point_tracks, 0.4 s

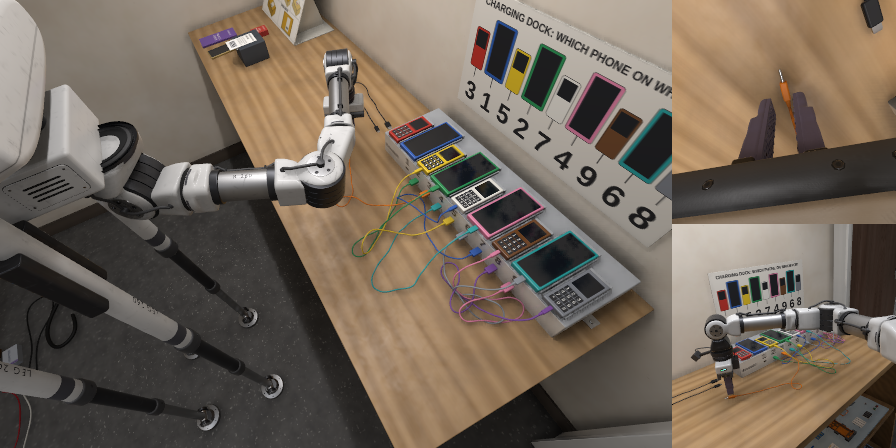R 35 -276 1025, 13 55 82, 99 -4 -13, 19. Base. Camera 737, -13 -55 -82
0: (342.0, 98.7, 0.926)
1: (340.2, 132.9, 1.027)
2: (352.9, 131.9, 1.022)
base: (0.000, 0.000, 0.000)

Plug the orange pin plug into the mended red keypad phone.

0: (343.1, 101.9, 0.934)
1: (341.2, 135.6, 1.035)
2: (353.8, 134.6, 1.030)
